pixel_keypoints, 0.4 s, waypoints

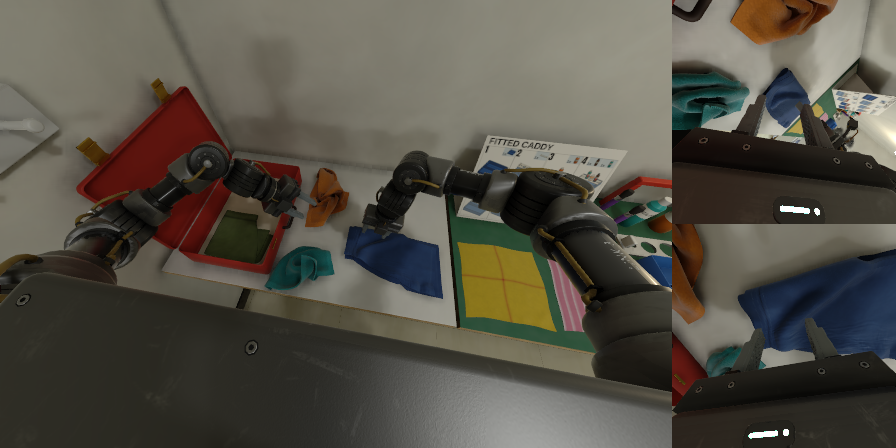R 127 26 748, -12 44 89, 96 28 -1, 57. L -92 -47 696, 64 31 71, 68 -66 -32, 49. Base. Head 10 58. Camera 1546, 0 -53 -85

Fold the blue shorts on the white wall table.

R523485553511511542530516535 L437452500 B500500500
